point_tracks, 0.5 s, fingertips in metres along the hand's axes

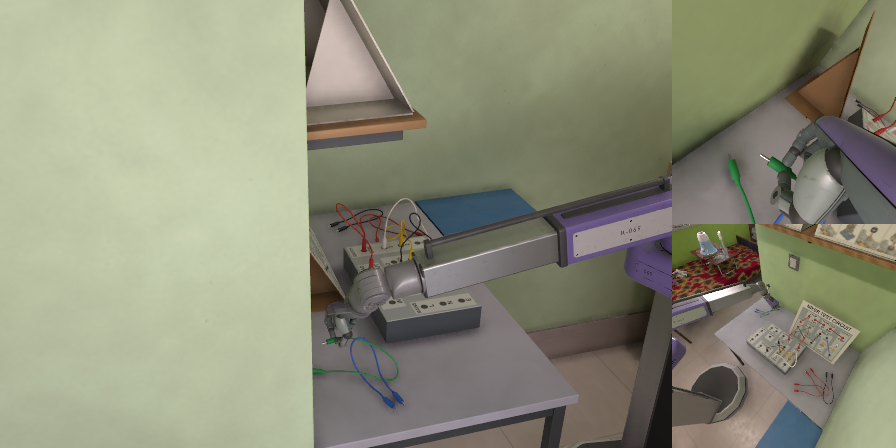R -1 274 1744, -8 91 40, -42 -40 82, 0, tips 16 37 104, 19 56 103, 7 33 70, -8 29 65, -17 31 57. Base. Camera 1928, 0 -88 -47
0: (339.1, 296.2, 1.696)
1: (336.5, 343.9, 1.735)
2: (332.9, 339.4, 1.752)
3 thumb: (0.016, 0.037, 0.104)
4 index: (0.019, 0.056, 0.103)
5 middle: (0.007, 0.033, 0.070)
6 ring: (-0.008, 0.029, 0.065)
7 little: (-0.017, 0.031, 0.057)
base: (0.000, 0.000, 0.000)

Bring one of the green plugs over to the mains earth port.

0: (358.1, 262.1, 1.623)
1: (357.6, 312.6, 1.665)
2: (352.6, 308.4, 1.680)
3 thumb: (0.021, 0.055, 0.091)
4 index: (0.023, 0.041, 0.092)
6 ring: (-0.008, 0.029, 0.063)
7 little: (-0.016, 0.031, 0.058)
